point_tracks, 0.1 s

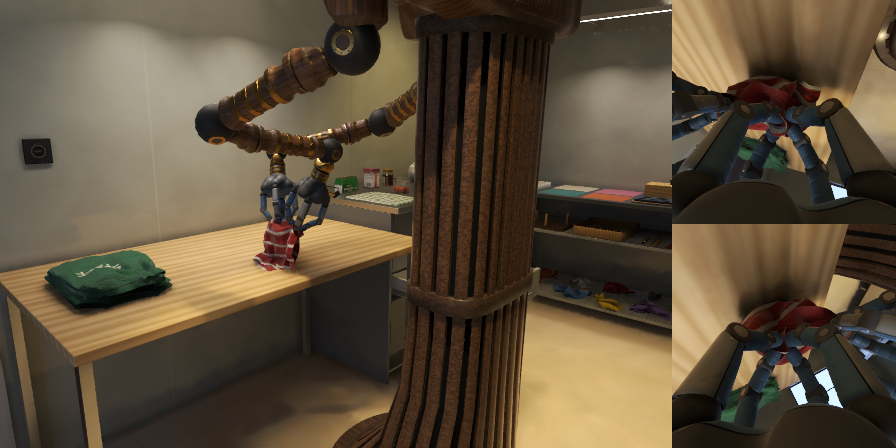R -203 -10 1714, 8 95 -31, -9 -30 -95, 9, tips 0 -15 174, 14 -2 173, 0 13 172, -13 -2 172. L -133 7 1635, -41 88 24, 91 42 3, 9, tips 0 17 175, 13 2 172, 0 -13 172, -12 2 172. Base. Camera 1319, 0 -98 -22
0: (277.5, 189.5, 1.751)
1: (279.7, 221.4, 1.728)
2: (278.1, 219.0, 1.701)
3: (0.000, -0.015, 0.174)
4: (0.014, -0.002, 0.173)
5: (0.000, 0.013, 0.172)
6: (-0.013, -0.002, 0.172)
10: (310.1, 194.0, 1.606)
11: (300.2, 226.9, 1.635)
12: (292.4, 223.4, 1.634)
13: (0.000, 0.017, 0.175)
14: (0.013, 0.002, 0.172)
15: (0.000, -0.013, 0.172)
16: (-0.012, 0.002, 0.172)
base: (0.000, 0.000, 0.000)

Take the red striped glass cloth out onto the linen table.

0: (279.1, 192.3, 1.760)
1: (281.7, 223.7, 1.734)
2: (280.6, 222.1, 1.715)
3: (0.000, 0.005, 0.160)
4: (-0.016, 0.000, 0.150)
5: (0.000, -0.016, 0.151)
6: (0.017, 0.000, 0.150)
10: (312.1, 197.2, 1.616)
11: (301.5, 229.4, 1.646)
12: (296.2, 227.0, 1.645)
13: (0.000, -0.005, 0.159)
14: (-0.017, 0.000, 0.150)
15: (0.000, 0.016, 0.150)
16: (0.016, 0.000, 0.150)
